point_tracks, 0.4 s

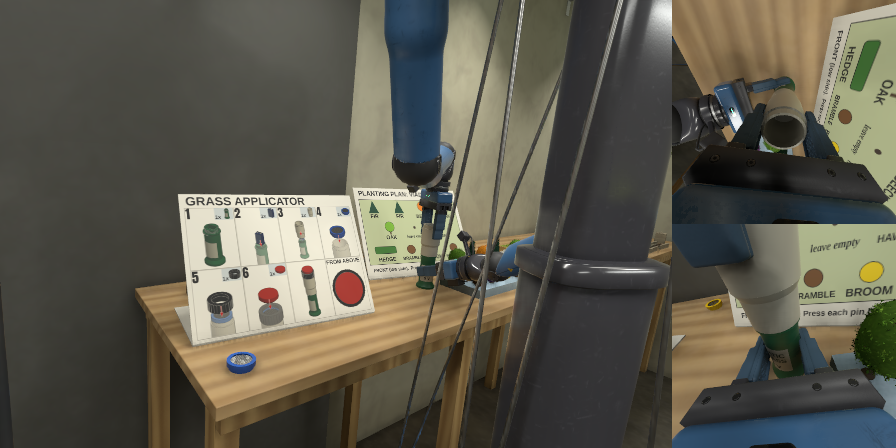R 268 136 1161, -61 13 78, 78 -7 62, 41. L 277 26 1138, -8 98 18, -31 -20 93, 53. Base. Camera 372, 7 -98 -18
0: (460.6, 267.4, 1.067)
1: (419.0, 270.5, 1.142)
2: (432.2, 267.7, 1.180)
10: (435.6, 190.8, 1.116)
11: (424.0, 229.3, 1.172)
12: (437.4, 234.8, 1.104)
base: (0.000, 0.000, 0.000)

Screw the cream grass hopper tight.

0: (459.9, 267.8, 1.070)
1: (419.1, 270.6, 1.145)
2: (429.9, 268.2, 1.178)
10: (435.7, 191.2, 1.116)
11: (427.8, 230.2, 1.169)
12: (433.7, 234.7, 1.107)
